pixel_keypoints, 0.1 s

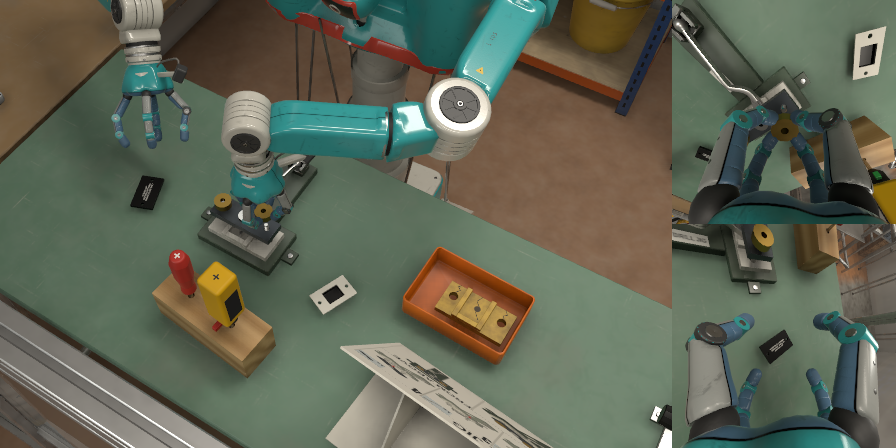R -313 -149 1305, 8 97 24, -99 11 -11, 84, tips 0 -49 123, 49 0 123, 0 49 123, -49 0 123. L -118 -21 1222, 2 55 84, 92 32 -23, 23, tips 0 19 122, 18 0 122, 0 -17 122, -19 0 122. Base. Camera 1130, -2 -54 -84

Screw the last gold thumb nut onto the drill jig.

R309265500351366500288375500t500500500i500500500m500500500r500500500 L420419512436489513419483509t500481489i473503482m498528481r526503484 B500500500
